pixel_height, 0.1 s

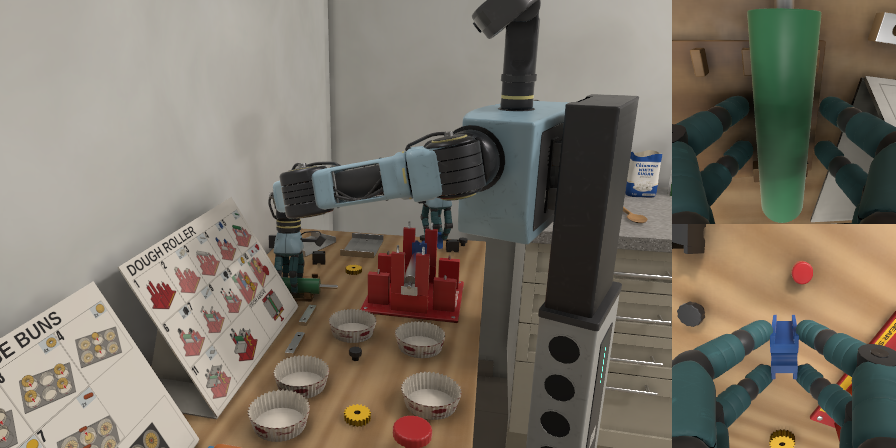R 262 521 1457, 0 100 0, 19 0 -98, 15, tips 19 -15 131, 19 16 131, -19 16 131, -19 -15 131. L -126 582 1279, -2 99 -14, -12 -14 -98, 47, tips 19 32 131, 19 -32 131, -19 -32 131, -19 32 131. Base. Camera 612, -1 32 95, 100 2 0

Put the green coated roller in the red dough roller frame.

R433217147500507500485t500503499i500493498m500494498r500506498 L289283030500500500501t500500500i500501500m500500500r500500500 B500500500
